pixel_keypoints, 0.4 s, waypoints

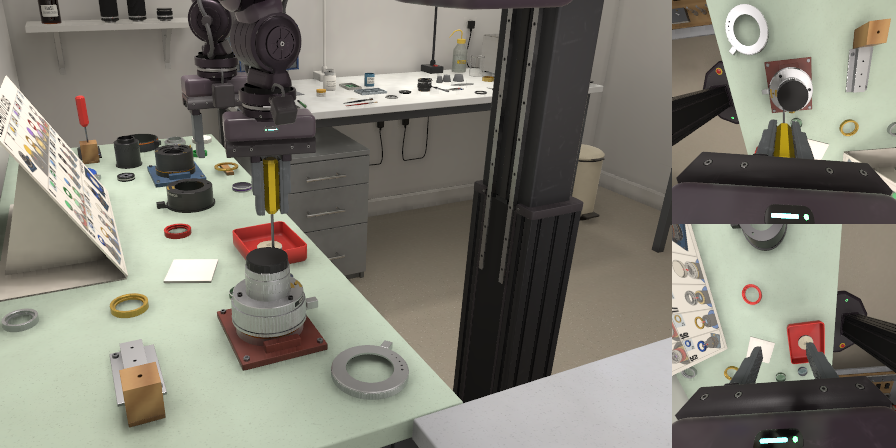R -193 -129 1013, -1 92 40, 92 -15 37, 62. L -85 -27 789, -1 92 40, -97 8 -21, 20. Base. Camera 471, 1 -92 -40

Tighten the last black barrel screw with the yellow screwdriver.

R381278500362389500409382500 L434335502433472496440465507 B500500500
